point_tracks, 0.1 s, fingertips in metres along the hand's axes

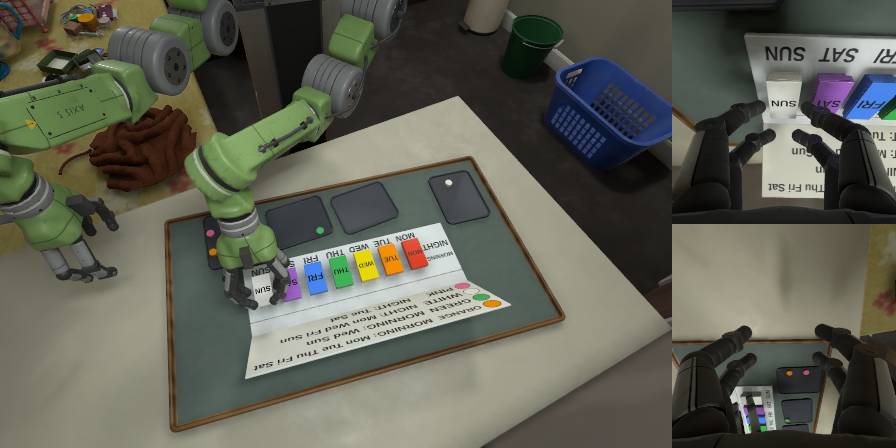R -394 43 583, 0 49 87, -26 -84 47, 70, tips 18 -43 147, 18 43 147, -18 43 147, -18 -43 147. L -132 126 631, 10 81 58, 97 -22 13, 38, tips 19 26 147, 18 -29 147, -18 -17 145, -18 18 145. Base. Camera 666, 0 -49 -87
0: (46.4, 211.1, 0.478)
1: (96.4, 273.2, 0.561)
2: (99.5, 225.7, 0.604)
3 thumb: (0.018, -0.043, 0.147)
4 index: (0.018, 0.043, 0.147)
5 middle: (-0.018, 0.043, 0.147)
6 ring: (-0.018, -0.043, 0.147)
10: (244.8, 240.7, 0.562)
11: (277.6, 288.8, 0.635)
12: (245.4, 296.6, 0.628)
13 thumb: (0.019, 0.026, 0.147)
14 index: (0.018, -0.029, 0.147)
15 middle: (-0.018, -0.017, 0.145)
16 ring: (-0.018, 0.018, 0.145)
base: (0.000, 0.000, 0.000)

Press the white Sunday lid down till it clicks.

0: (46.5, 211.1, 0.478)
1: (96.5, 273.2, 0.561)
2: (99.5, 225.7, 0.604)
10: (243.2, 239.0, 0.558)
11: (278.5, 287.0, 0.632)
12: (241.9, 295.9, 0.623)
13 thumb: (0.019, 0.031, 0.147)
14 index: (0.018, -0.032, 0.147)
15 middle: (-0.018, -0.029, 0.146)
16 ring: (-0.018, 0.028, 0.147)
